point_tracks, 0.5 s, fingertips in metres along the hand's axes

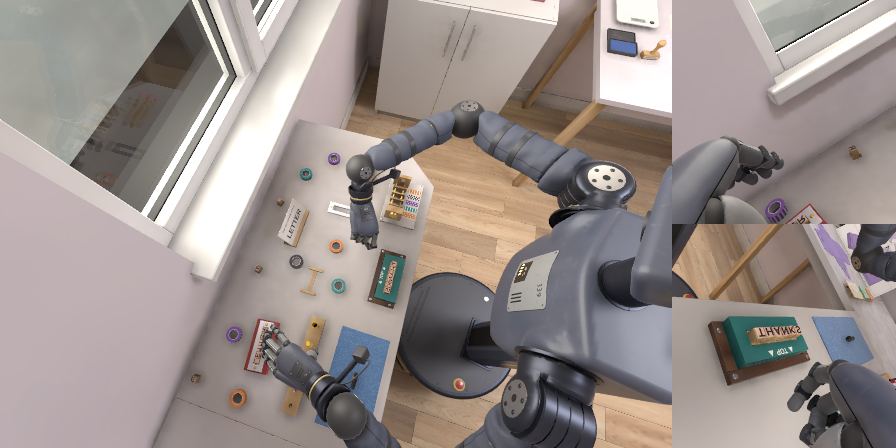R 80 31 932, -14 42 89, 31 88 -37, 38, tips 15 11 114, 16 84 115, 6 44 74, -10 40 66, -21 39 60. L -100 279 738, -20 0 98, 84 52 17, 96, tips 15 12 123, 21 -106 124, 4 -106 125, -13 -107 122, -28 -104 102. Base. Camera 1720, -2 -37 -93
0: (371.7, 215.6, 0.824)
1: (358.6, 224.9, 0.943)
2: (365.3, 242.3, 0.921)
3 thumb: (0.015, 0.011, 0.114)
4 index: (0.016, 0.084, 0.115)
5 middle: (0.006, 0.044, 0.074)
6 ring: (-0.010, 0.040, 0.066)
7 little: (-0.021, 0.039, 0.060)
10: (296.8, 363.1, 0.620)
11: (313.6, 352.0, 0.748)
12: (271.4, 329.7, 0.728)
13 thumb: (0.015, 0.012, 0.123)
14 index: (0.021, -0.106, 0.124)
15 middle: (0.004, -0.106, 0.125)
16 ring: (-0.013, -0.107, 0.122)
17 little: (-0.028, -0.104, 0.102)
base: (0.000, 0.000, 0.000)

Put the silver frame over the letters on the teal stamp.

0: (350.1, 191.5, 0.874)
1: (349.9, 201.0, 0.996)
2: (346.3, 217.4, 0.975)
3 thumb: (0.015, 0.010, 0.115)
4 index: (0.015, 0.084, 0.115)
10: (296.8, 363.0, 0.621)
11: (313.6, 351.9, 0.748)
12: (271.4, 329.7, 0.729)
